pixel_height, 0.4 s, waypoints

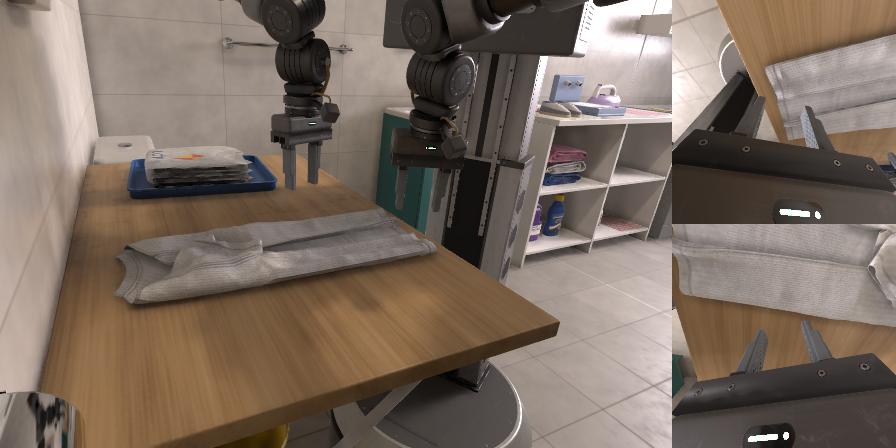R -52 227 778, 1 100 -1, -66 0 -75, 49. L 150 231 690, 0 99 17, -100 -1 2, 51. Base. Camera 318, 2 37 93, 100 -5 0

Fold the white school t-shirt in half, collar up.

R368182084478547482500 L419205084510447502500 B500500500
